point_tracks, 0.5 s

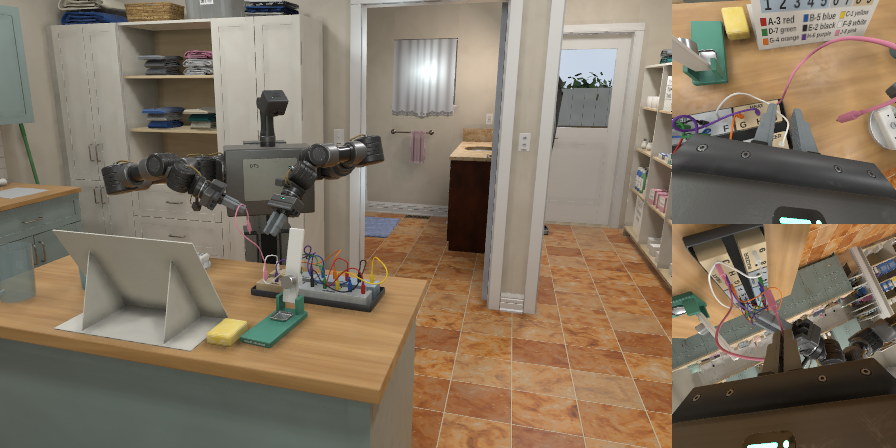R -300 -51 1705, 88 45 13, 11 -46 88, 3. L -203 21 1677, -45 84 -28, -72 -16 67, 22. Base. Camera 631, 0 -97 -25
0: (205.8, 189.8, 1.690)
1: (239.4, 208.7, 1.695)
2: (241.3, 205.5, 1.715)
10: (288.4, 197.9, 1.710)
11: (265.7, 228.7, 1.691)
12: (274.3, 231.0, 1.663)
base: (0.000, 0.000, 0.000)

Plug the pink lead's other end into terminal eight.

0: (205.9, 189.8, 1.690)
1: (239.5, 208.7, 1.695)
2: (241.5, 205.5, 1.716)
10: (292.8, 175.4, 1.729)
11: (265.2, 201.0, 1.736)
12: (268.6, 203.6, 1.699)
